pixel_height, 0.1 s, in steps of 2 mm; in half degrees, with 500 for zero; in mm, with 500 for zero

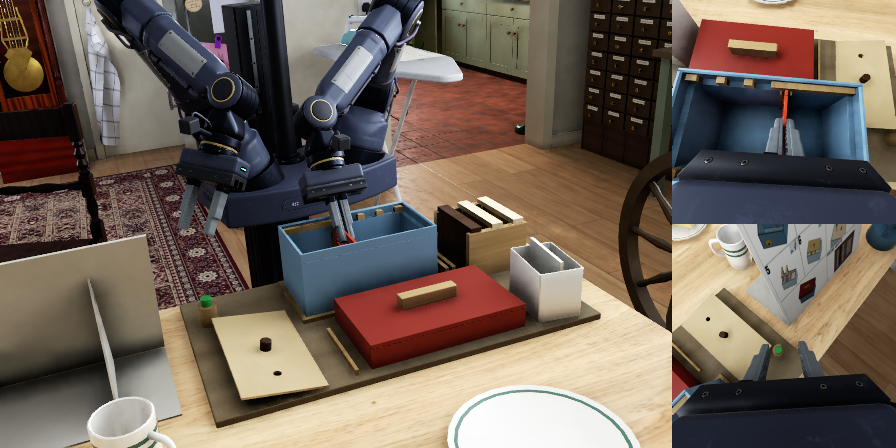R -259 415 1025, -31 83 -46, -90 -10 42, 40. L -17 482 1096, 19 83 -52, -94 0 -34, 4. Camera 1364, -3 39 92, 100 7 0

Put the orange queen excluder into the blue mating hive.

R196224474 L345235441500500500518
